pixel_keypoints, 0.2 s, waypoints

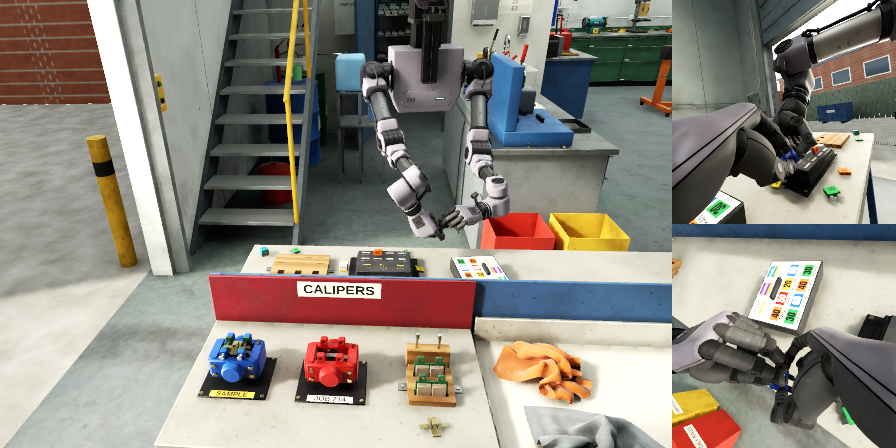R 363 18 1672, 57 19 80, 25 89 -39, 14, tips 15 26 108, 22 64 110, 5 45 63, -12 43 55, -28 39 51. L 370 6 1660, -76 57 31, 52 25 82, 4, tips 15 -36 124, 21 -56 125, 5 -56 125, -11 -41 65, -27 -38 58. Base. Camera 884, -3 -89 -45

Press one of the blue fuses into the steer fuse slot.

R587497500600503498601510502t501509497i499491496m500500501r500499501l500500500 L632471500605501497603500502t503472487i499516493m500511494r500500497l500500498 B500497500
